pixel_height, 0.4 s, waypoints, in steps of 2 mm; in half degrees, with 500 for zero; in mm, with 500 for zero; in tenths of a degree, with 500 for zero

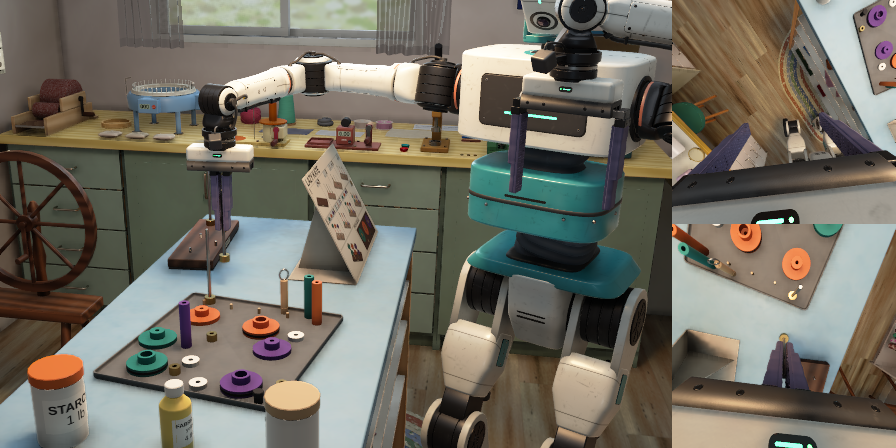R -231 525 1547, 0 100 0, -99 0 10, 5. L 330 318 1093, 0 100 0, -81 0 59, 128. Base. Camera 1419, 0 32 95, 100 -1 0

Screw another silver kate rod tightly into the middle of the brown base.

R216211448500450500495 L560191551 B500500500
